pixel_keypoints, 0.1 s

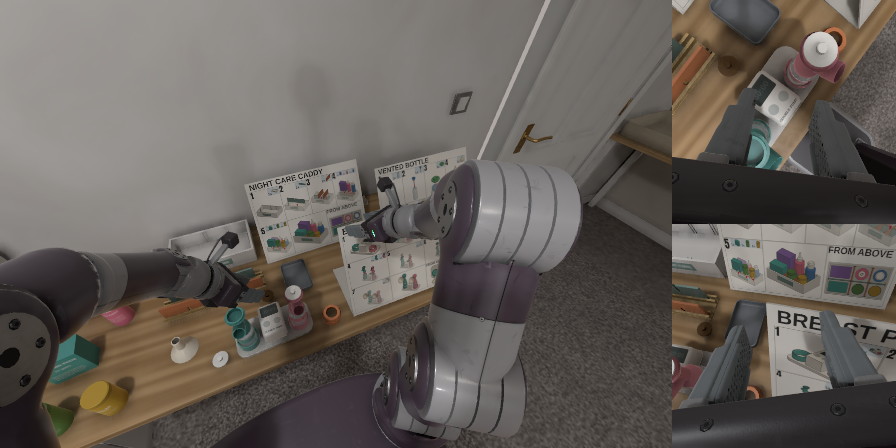R 62 1 693, -52 3 86, 74 -49 47, 58. L -200 152 618, 33 33 88, 76 46 -46, 46. Base. Camera 811, 0 -70 -71

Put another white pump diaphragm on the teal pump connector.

R554496500512510500533488500 L348605463402622475381598474 B500500500
